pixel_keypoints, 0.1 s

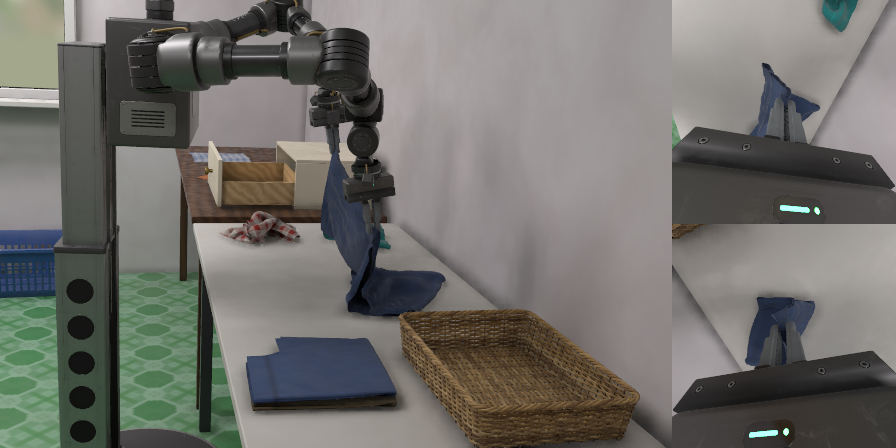R 86 8 1788, 12 95 28, -97 17 -17, 9. L -4 -210 2167, 11 95 28, 96 -18 21, 3. Base. Camera 666, 6 -97 -24

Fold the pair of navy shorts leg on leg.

R528438501537511501528514501 L491331501499393502490395501 B500500500
